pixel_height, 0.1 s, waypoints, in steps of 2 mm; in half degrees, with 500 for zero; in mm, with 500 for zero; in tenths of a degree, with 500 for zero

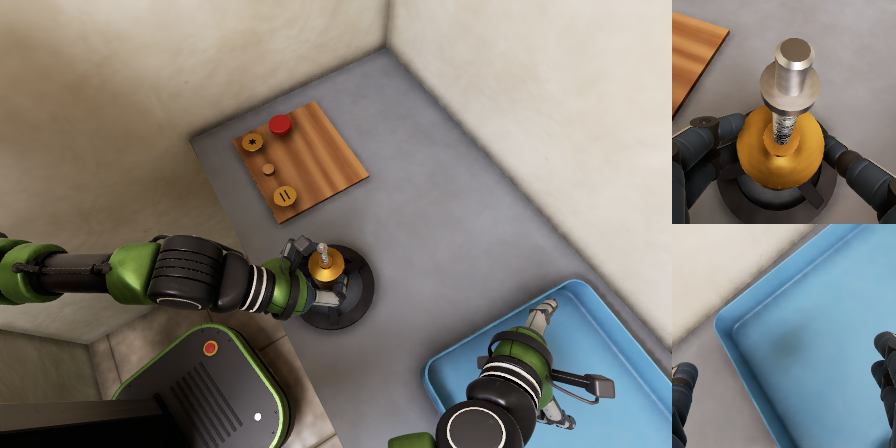R 267 549 38, 67 74 11, -7 21 -98, 126, tips 0 -75 146, 12 74 147, -12 74 147. L -47 584 188, 46 74 49, 72 1 -70, 50, tips 0 32 144, 12 -35 146, -12 -35 146. Base. Camera 1522, -5 91 41, 100 5 0

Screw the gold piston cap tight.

R553359486500500500500 L326266465499561500483t500456477i500541485m500541485 B499500500
